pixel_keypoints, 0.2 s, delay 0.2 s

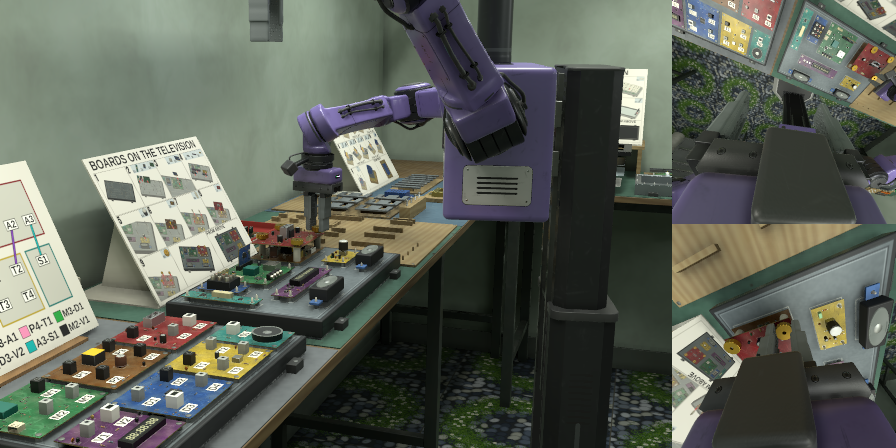R -39 1 1804, -1 98 21, 87 11 -48, 21. L -107 -294 1309, 0 98 21, 13 -21 97, 94. Base. Camera 1275, 1 -98 -21

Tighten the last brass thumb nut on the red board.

R481416500481498500482501500 L430116500 B500500500
